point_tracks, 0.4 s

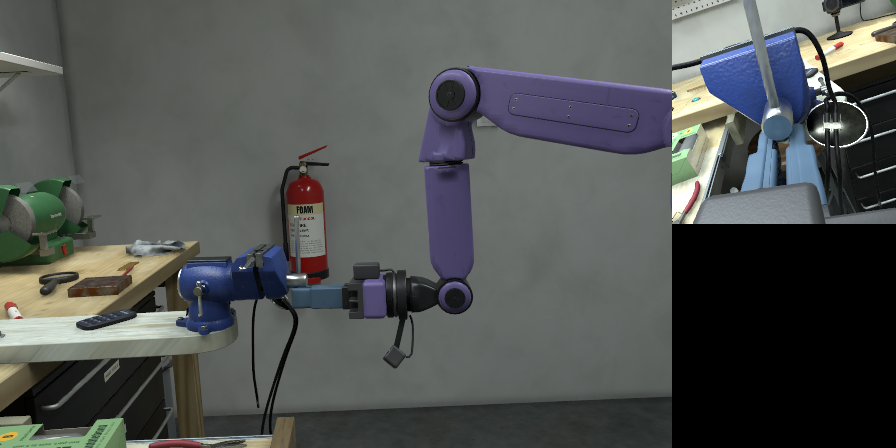R -50 105 854, -99 4 13, 13 -4 99, 9. Camera 1135, -5 -99 -14
0: (383.8, 294.1, 0.838)
1: (298.6, 297.7, 0.839)
2: (302.4, 294.3, 0.868)

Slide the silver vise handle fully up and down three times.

0: (384.4, 323.0, 0.840)
1: (299.6, 326.0, 0.843)
2: (303.0, 322.0, 0.869)
